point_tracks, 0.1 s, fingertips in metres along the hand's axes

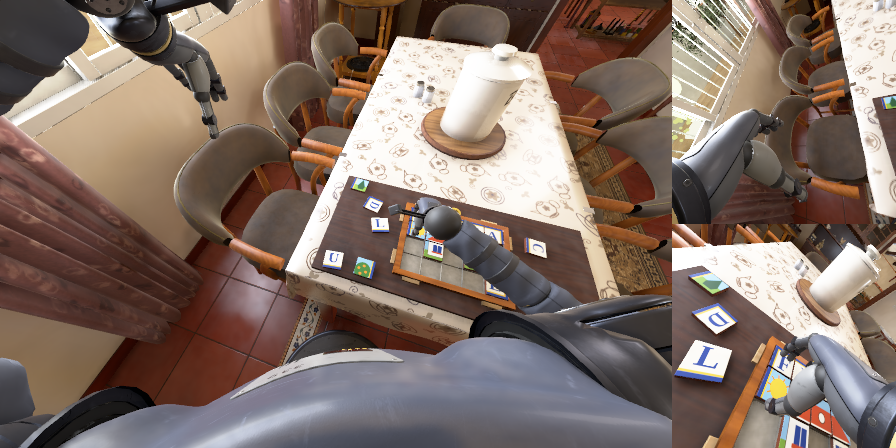R 253 -7 701, 3 45 89, 32 -85 42, 70, tips 15 4 124, 24 89 125, 7 90 125, -10 40 63, -22 40 57. L -216 -203 404, 0 54 84, 18 83 -53, 96, tips 15 12 123, 21 -106 124, 4 -106 125, -13 -107 122, -28 -104 102. Base. Camera 653, 0 -54 -84
0: (429.1, 199.9, 0.594)
1: (413.4, 233.2, 0.682)
2: (418.2, 208.8, 0.720)
3 thumb: (0.015, 0.004, 0.124)
4 index: (0.024, 0.089, 0.125)
5 middle: (0.007, 0.090, 0.125)
6 ring: (-0.010, 0.040, 0.063)
7 little: (-0.022, 0.040, 0.057)
10: (175.7, 25.1, 0.303)
11: (212.0, 130.0, 0.374)
12: (218.7, 93.5, 0.435)
13 thumb: (0.015, 0.012, 0.123)
14 index: (0.021, -0.106, 0.124)
15 middle: (0.004, -0.106, 0.125)
16 ring: (-0.013, -0.107, 0.122)
17 little: (-0.028, -0.104, 0.102)
base: (0.000, 0.000, 0.000)

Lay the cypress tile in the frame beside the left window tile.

0: (418.7, 189.0, 0.604)
1: (404.5, 223.7, 0.690)
2: (409.9, 200.3, 0.729)
3 thumb: (0.016, 0.004, 0.124)
6 ring: (-0.010, 0.040, 0.065)
7 little: (-0.021, 0.039, 0.058)
10: (175.6, 25.3, 0.304)
11: (211.9, 129.9, 0.374)
12: (218.6, 93.5, 0.436)
